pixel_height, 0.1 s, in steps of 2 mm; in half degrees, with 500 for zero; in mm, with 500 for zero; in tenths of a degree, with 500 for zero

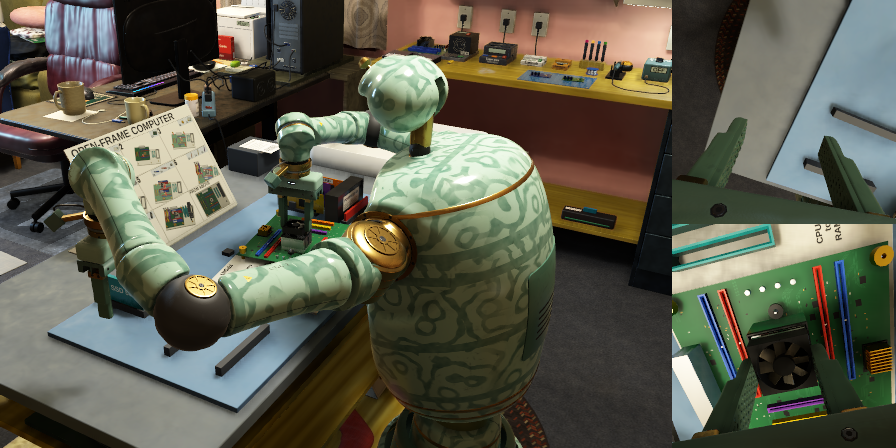R -78 677 1388, 0 100 0, -95 0 32, 46. L -333 591 933, 0 100 0, 32 0 95, 63. Base. Camera 1595, 1 44 90, 100 -2 0

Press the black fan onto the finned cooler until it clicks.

R296224457499500501490 L119297502 B500500500
